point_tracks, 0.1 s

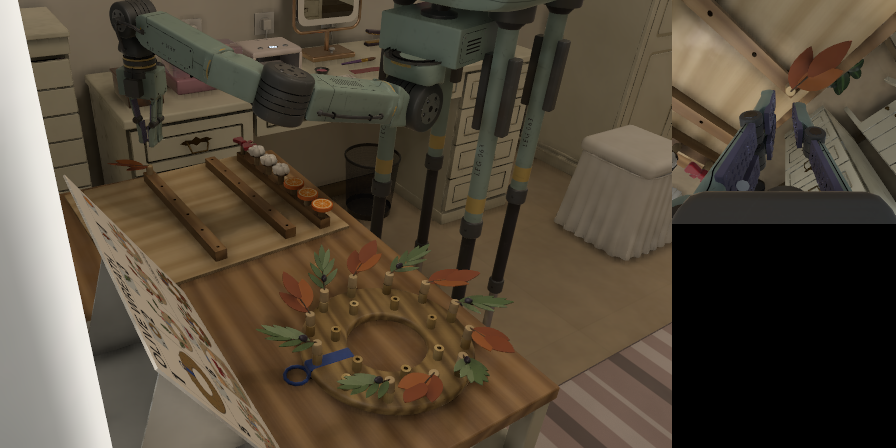R -402 -191 1315, -4 85 52, -98 -14 15, 17. Base. Camera 672, 5 -85 -52
0: (141.1, 79.7, 1.252)
1: (156.0, 135.1, 1.312)
2: (140.1, 133.1, 1.318)
base: (0.000, 0.000, 0.000)

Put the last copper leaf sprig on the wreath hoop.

0: (140.0, 83.9, 1.264)
1: (153.7, 139.0, 1.322)
2: (139.2, 136.0, 1.332)
